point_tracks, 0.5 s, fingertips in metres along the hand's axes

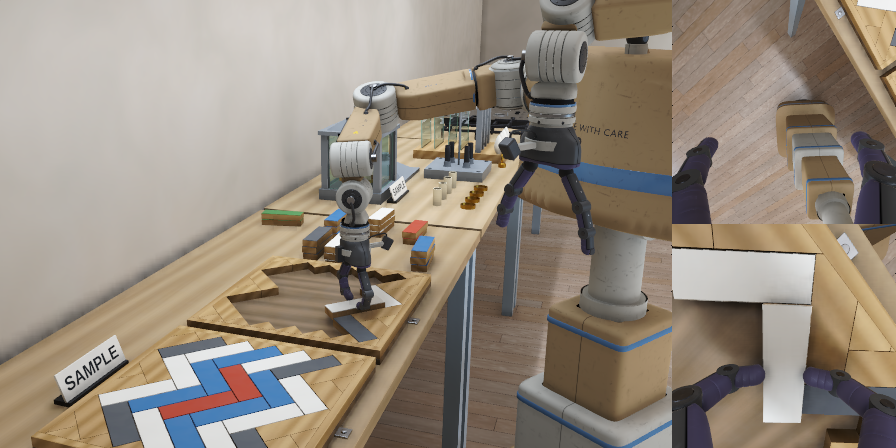R 39 167 1489, 1 95 30, 42 27 -87, 32, tips 0 -25 130, 0 24 131. L 287 9 1004, 1 96 30, -57 -24 79, 126, tips 0 75 146, 0 -74 147. Base. Camera 638, -1 -96 -30
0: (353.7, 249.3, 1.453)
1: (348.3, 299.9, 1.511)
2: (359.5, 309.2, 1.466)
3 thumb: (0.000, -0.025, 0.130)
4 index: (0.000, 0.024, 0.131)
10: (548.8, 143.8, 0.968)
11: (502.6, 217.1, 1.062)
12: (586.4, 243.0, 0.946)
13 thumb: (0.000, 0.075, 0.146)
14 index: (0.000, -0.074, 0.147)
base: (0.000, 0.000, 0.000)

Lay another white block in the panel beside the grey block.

0: (354.6, 253.7, 1.455)
1: (350.6, 305.4, 1.507)
2: (358.7, 312.2, 1.474)
3 thumb: (0.000, -0.016, 0.127)
4 index: (0.000, 0.010, 0.125)
10: (548.9, 143.7, 0.968)
11: (502.6, 217.0, 1.062)
12: (586.4, 243.1, 0.946)
